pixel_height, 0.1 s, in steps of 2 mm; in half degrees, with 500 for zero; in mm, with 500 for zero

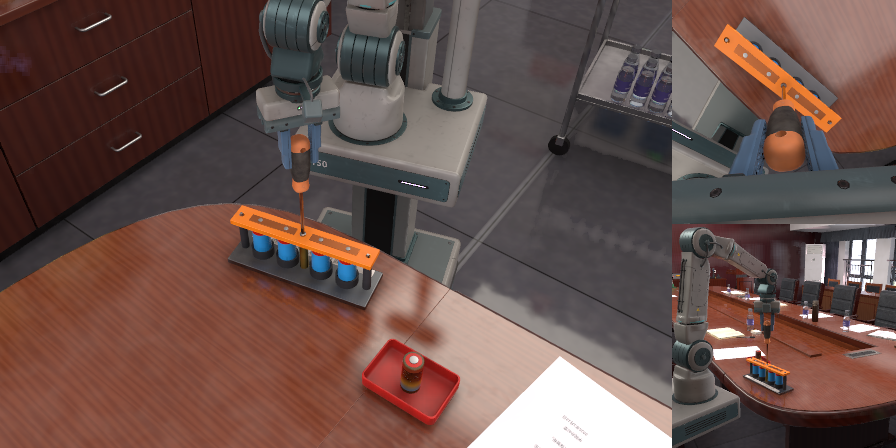R -53 655 799, -1 100 0, -94 -1 -35, 32. Camera 1682, 0 71 71, 100 0 0

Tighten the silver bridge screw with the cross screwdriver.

R298154515500501500491
